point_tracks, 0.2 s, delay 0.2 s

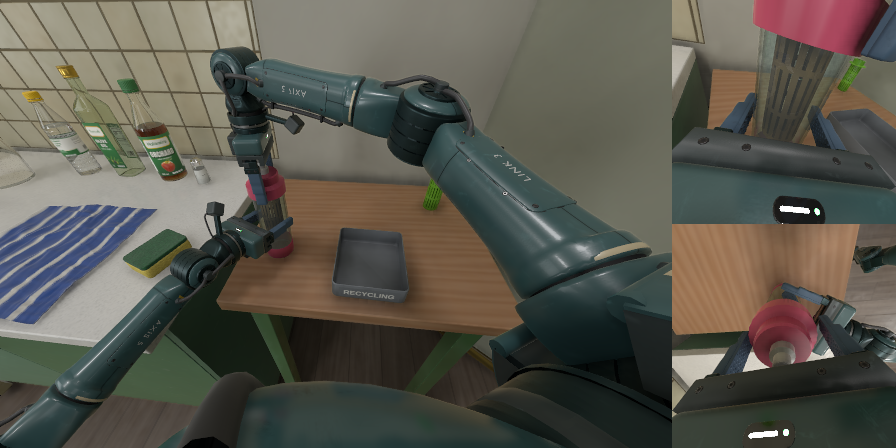R -153 -84 496, 1 75 66, 6 66 -75, 92. L -151 -17 564, 50 -47 73, 86 33 -39, 72. Base. Head -22 41. Camera 466, 0 -76 -66
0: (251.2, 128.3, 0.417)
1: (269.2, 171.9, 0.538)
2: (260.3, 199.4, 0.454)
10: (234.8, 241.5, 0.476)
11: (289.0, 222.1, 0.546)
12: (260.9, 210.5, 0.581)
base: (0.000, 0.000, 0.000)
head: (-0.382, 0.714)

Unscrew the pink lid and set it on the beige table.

0: (251.2, 128.2, 0.417)
1: (268.6, 173.4, 0.533)
2: (260.9, 197.1, 0.460)
10: (234.7, 241.6, 0.476)
11: (288.0, 221.8, 0.547)
12: (261.7, 210.9, 0.580)
